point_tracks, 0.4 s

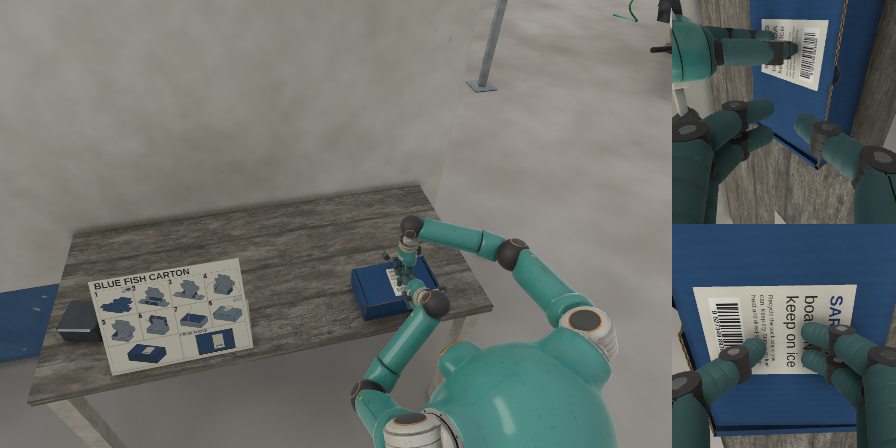R 227 177 1471, -1 72 69, -26 -67 69, 26, tips 0 -22 145, 12 21 146, -12 21 146. L 212 201 1340, -20 -2 98, 15 99 5, 15, tips 0 17 145, 12 -15 147, -12 -15 146. Base. Camera 1236, 2 -73 -69
0: (406.1, 251.1, 1.388)
1: (404.2, 280.0, 1.455)
2: (399.3, 269.9, 1.487)
3: (0.000, -0.022, 0.145)
4: (0.012, 0.021, 0.146)
5: (-0.012, 0.021, 0.146)
10: (418.1, 295.0, 1.222)
11: (404.0, 293.2, 1.341)
12: (402.4, 282.2, 1.339)
13: (0.000, 0.017, 0.145)
14: (0.012, -0.015, 0.147)
15: (-0.012, -0.015, 0.146)
base: (0.000, 0.000, 0.000)

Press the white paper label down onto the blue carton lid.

0: (410.1, 244.4, 1.370)
1: (408.2, 274.3, 1.437)
2: (403.0, 264.0, 1.469)
3: (0.000, -0.023, 0.145)
4: (0.012, 0.021, 0.147)
5: (-0.012, 0.022, 0.147)
10: (418.1, 294.8, 1.223)
11: (404.0, 293.1, 1.341)
12: (402.4, 282.1, 1.339)
13: (0.000, 0.016, 0.145)
14: (0.012, -0.016, 0.147)
15: (-0.012, -0.016, 0.147)
